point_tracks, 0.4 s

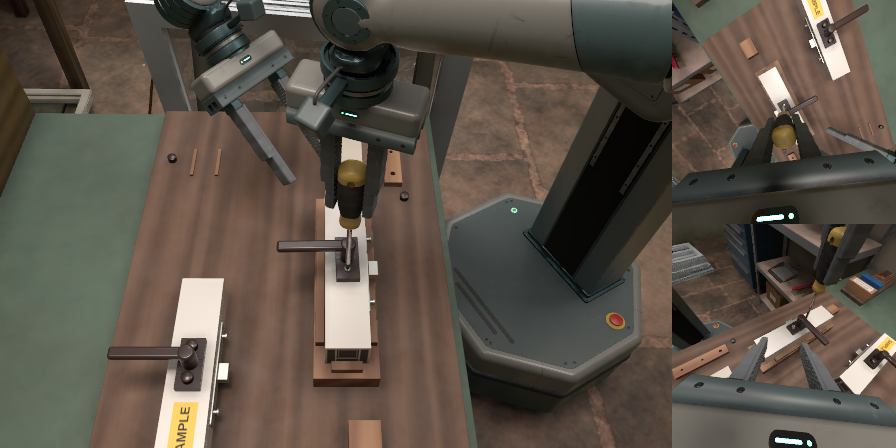R -45 -86 819, 55 80 26, -65 60 -46, 60. L 17 -28 683, -2 60 80, -95 -27 18, 33. Base. Camera 790, 2 -59 -80
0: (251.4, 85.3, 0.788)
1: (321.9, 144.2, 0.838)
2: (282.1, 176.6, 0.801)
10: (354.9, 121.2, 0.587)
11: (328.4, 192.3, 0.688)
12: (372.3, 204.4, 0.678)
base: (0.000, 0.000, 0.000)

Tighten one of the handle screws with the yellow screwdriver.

0: (251.4, 85.1, 0.788)
1: (322.0, 144.0, 0.838)
2: (282.1, 176.4, 0.801)
10: (356.1, 124.2, 0.589)
11: (349.2, 185.3, 0.698)
12: (352.9, 214.4, 0.673)
